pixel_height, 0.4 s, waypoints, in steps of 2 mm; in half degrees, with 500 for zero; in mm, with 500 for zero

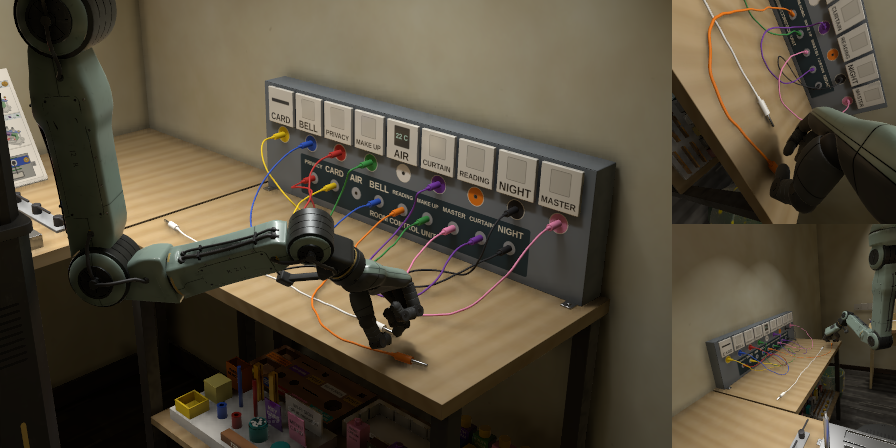R 97 787 1337, 35 90 -26, 58 1 82, 6, tips 23 38 128, 24 74 129, 8 52 88, -13 49 79. Camera 1620, 0 39 92, 100 0 0

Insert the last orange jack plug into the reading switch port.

R395358400500499499501t500501501i500501502m500500502r500500501
